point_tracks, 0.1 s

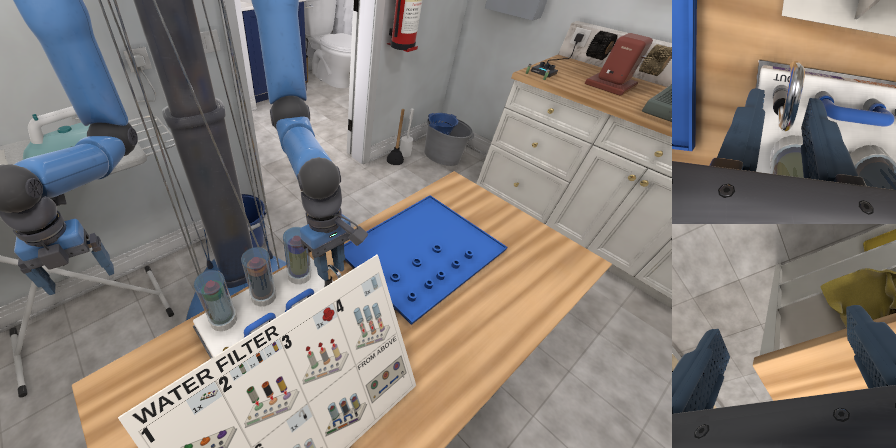R -514 105 710, -2 72 70, 88 -32 35, 94. L -11 97 772, 8 80 59, -80 41 -44, 32. Base. Camera 727, 2 -72 -70
0: (46.0, 233.5, 0.626)
1: (45.8, 286.0, 0.690)
2: (110.3, 265.1, 0.730)
10: (324.1, 223.3, 0.701)
11: (320.0, 273.1, 0.760)
12: (339.2, 262.1, 0.783)
base: (0.000, 0.000, 0.000)

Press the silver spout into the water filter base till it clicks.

0: (46.0, 233.4, 0.626)
1: (45.7, 285.9, 0.690)
2: (110.3, 265.0, 0.730)
10: (324.0, 223.2, 0.701)
11: (319.9, 273.1, 0.760)
12: (339.1, 262.0, 0.783)
